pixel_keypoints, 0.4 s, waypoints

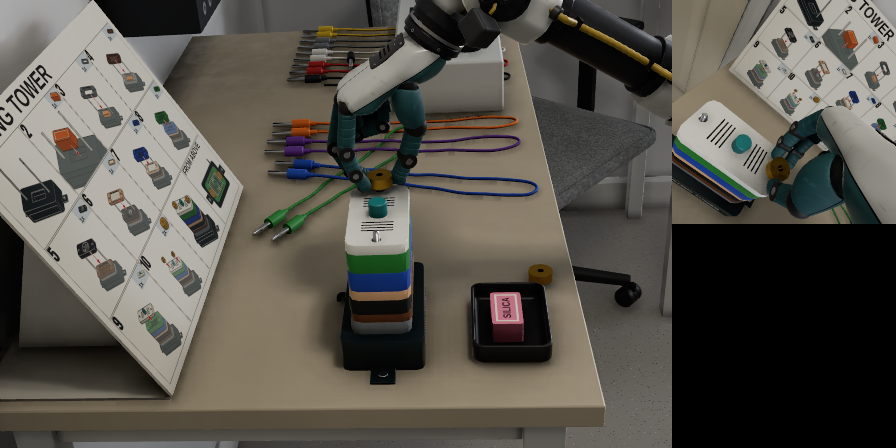R 45 -50 969, 8 87 49, -100 8 2, 18, tips 15 31 124, 24 65 126, 6 63 125, -10 40 61, -21 39 55. Base. Camera 1441, -8 -87 -50

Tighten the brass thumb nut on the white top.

R537252498551430490536418507t503514496i498490497m500492497r500501496l500501498 B500501500
